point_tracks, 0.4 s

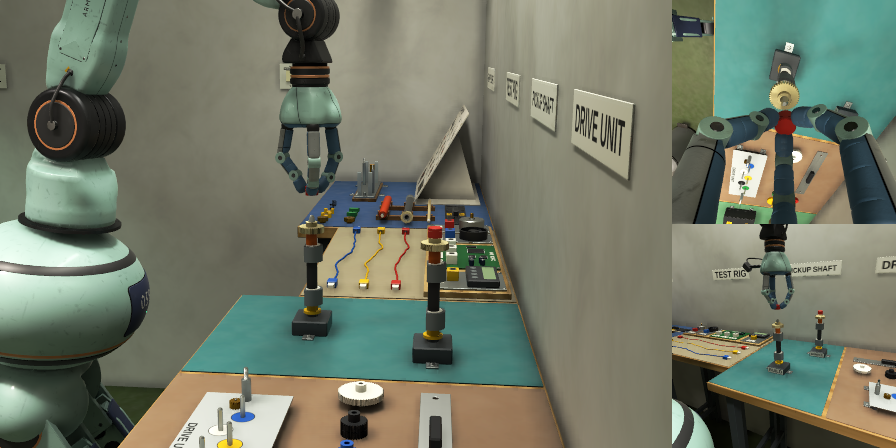R -38 -60 1244, 0 98 19, 93 7 -37, 14, tips 0 -14 146, 14 8 146, -14 8 146. Base. Camera 1230, 0 -98 -20
0: (309.2, 104.6, 1.221)
1: (299.6, 183.0, 1.250)
2: (320.2, 184.2, 1.238)
3: (0.000, -0.014, 0.146)
4: (0.014, 0.008, 0.146)
5: (-0.014, 0.008, 0.146)
base: (0.000, 0.000, 0.000)

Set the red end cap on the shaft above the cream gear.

0: (308.6, 121.8, 1.226)
1: (303.3, 199.8, 1.253)
2: (315.4, 200.6, 1.246)
3: (0.000, -0.005, 0.141)
4: (0.002, 0.001, 0.139)
5: (-0.002, 0.001, 0.139)
